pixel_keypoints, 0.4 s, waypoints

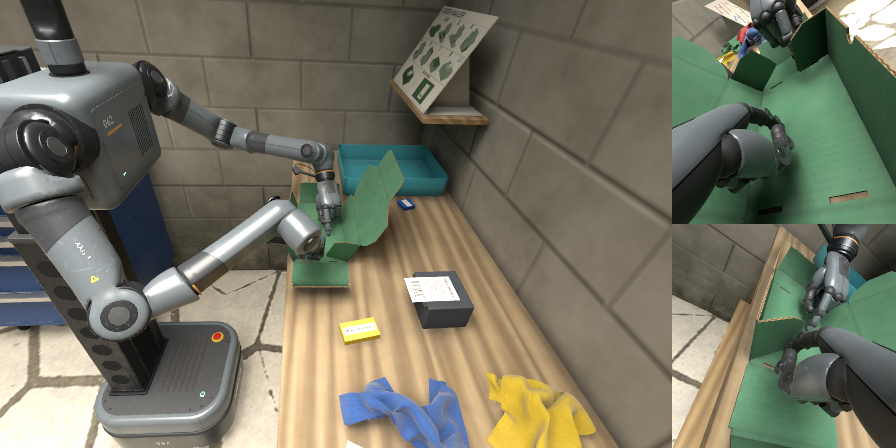R -78 111 906, -5 80 59, 22 -57 79, 0, tips 35 78 94, 30 110 120, 6 40 65, -13 38 59. L -35 -6 1109, -4 84 54, -36 -52 77, 0, tips 36 -77 94, 30 -110 121, 6 -40 65, -13 -38 59. Base. Camera 662, 5 -80 -59

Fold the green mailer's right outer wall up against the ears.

R478511396476572403478564405t500500500i500500501m500500500r500500500 L490453505487496508489502509t500500500i499514504m500500500r500500500 B500500500
